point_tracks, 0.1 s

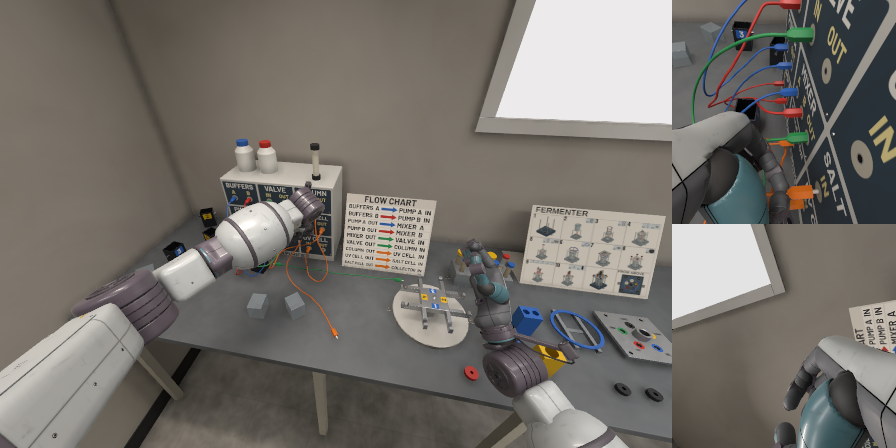R 284 52 520, -57 -78 -26, 31 -50 81, 6, tips 24 39 133, 26 78 135, 8 54 93. L -120 48 942, 35 39 85, 92 -29 -25, 0, tips 23 -48 133, 28 -65 136, 9 -54 88. Base. Camera 1536, 0 -82 -58
0: (492.4, 288.2, 0.551)
1: (470.3, 251.5, 0.509)
2: (468.8, 244.2, 0.530)
3: (0.024, 0.039, 0.133)
4: (0.026, 0.078, 0.135)
5: (0.008, 0.054, 0.093)
10: (287.6, 223.5, 0.839)
11: (306.1, 235.0, 0.939)
12: (301.4, 236.4, 0.944)
13: (0.023, -0.048, 0.133)
14: (0.028, -0.065, 0.136)
15: (0.009, -0.054, 0.088)
base: (0.000, 0.000, 0.000)

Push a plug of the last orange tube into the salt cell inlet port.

0: (492.3, 288.3, 0.552)
1: (470.3, 251.6, 0.510)
2: (468.7, 244.3, 0.531)
4: (0.027, 0.078, 0.135)
10: (288.1, 222.3, 0.838)
11: (306.6, 233.9, 0.938)
12: (301.8, 235.4, 0.943)
13: (0.025, -0.052, 0.131)
14: (0.029, -0.059, 0.133)
15: (0.009, -0.054, 0.089)
